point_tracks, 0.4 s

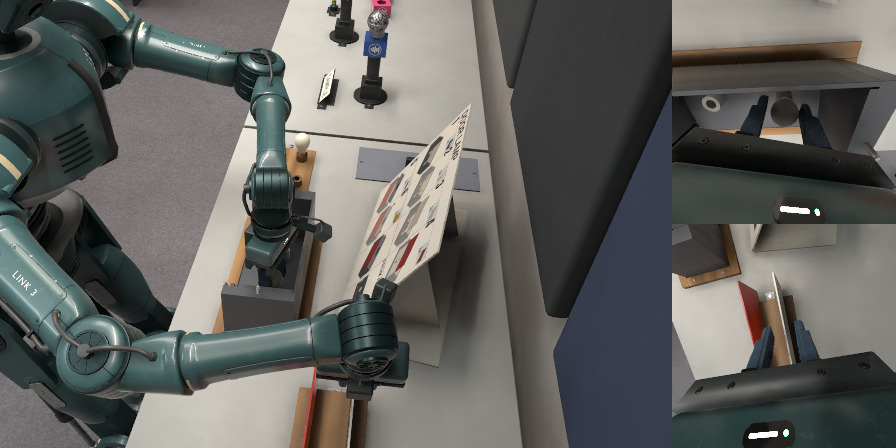R 31 213 908, -2 45 89, 99 10 -3, 30. L -110 99 1163, -5 74 67, -37 61 -70, 43. Base. Camera 927, 5 -74 -67
0: (362.5, 354.4, 0.801)
1: (339.3, 376.3, 0.908)
2: (375.4, 380.3, 0.907)
10: (271.5, 229.2, 1.083)
11: (264.2, 291.5, 1.141)
12: (279.9, 267.4, 1.185)
base: (0.000, 0.000, 0.000)

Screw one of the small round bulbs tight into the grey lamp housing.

0: (362.6, 354.1, 0.801)
1: (339.4, 376.1, 0.908)
2: (375.6, 380.1, 0.907)
10: (271.5, 229.7, 1.082)
11: (278.2, 292.1, 1.142)
12: (266.4, 266.9, 1.184)
